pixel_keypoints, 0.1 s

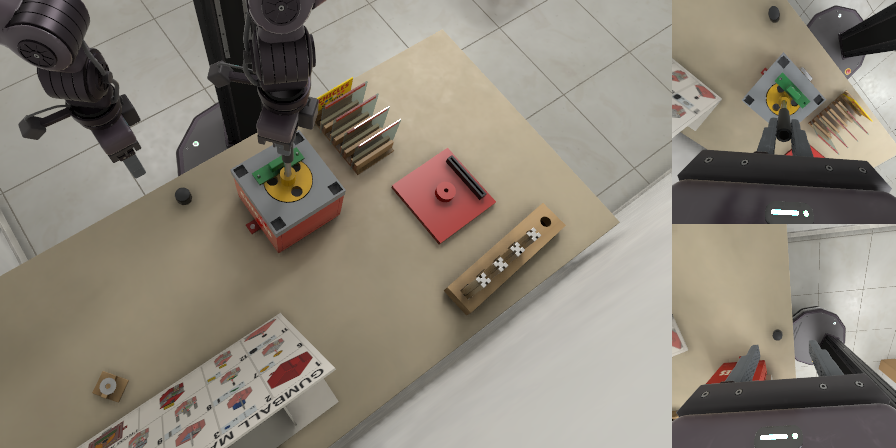R -347 -118 856, -6 36 93, -58 -78 26, 70. L -78 -131 817, -7 35 93, 25 -90 36, 19. Base. Camera 1783, 7 -35 -93

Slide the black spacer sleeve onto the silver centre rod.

R264332500 L449327536452380527448396535 B500500500
